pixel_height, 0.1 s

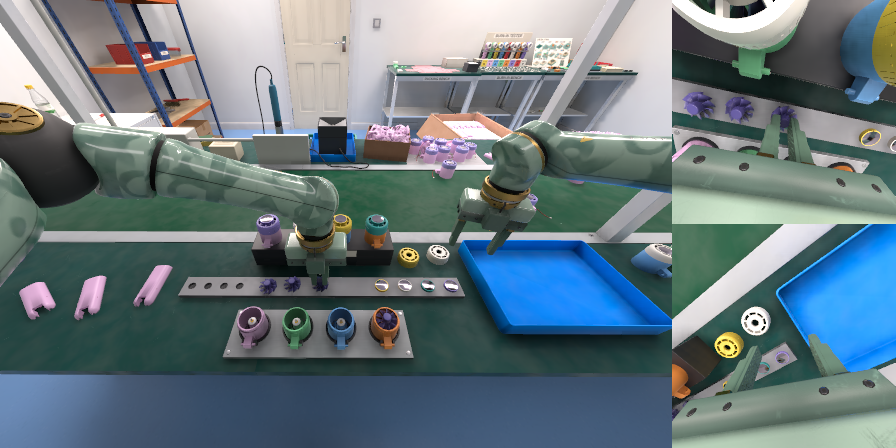R 298 361 336, 0 100 -1, 94 0 -34, 66. L -36 419 285, 0 100 -1, 100 0 -1, 12. Base. Head 0 42. Camera 455, 0 67 74, 100 0 0

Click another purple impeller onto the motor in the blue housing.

R471243094 L319274050500500500488 B500500500 E500500
